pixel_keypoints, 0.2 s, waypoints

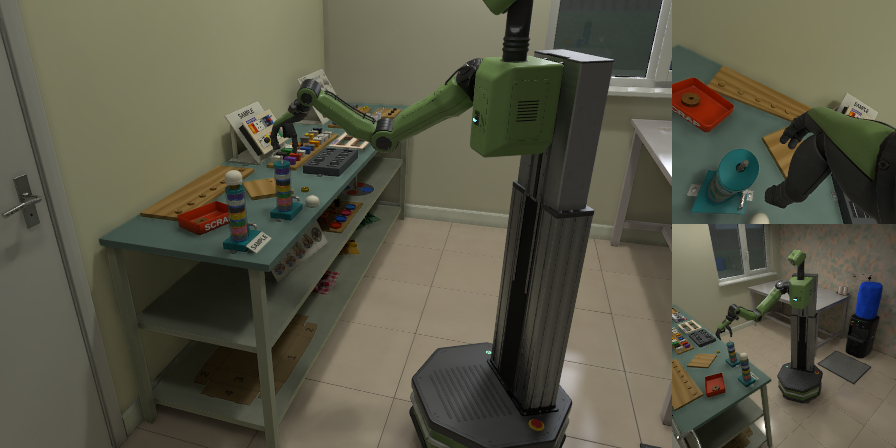R -173 -261 1803, 2 91 42, -79 -24 57, 66, tips 15 6 124, 24 87 125, 7 87 125, -10 40 65. Base. Camera 741, -2 -91 -42

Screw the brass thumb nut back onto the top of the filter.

R452340529462395525445387532t500500500i500500500m500500500r500500500 B500500500
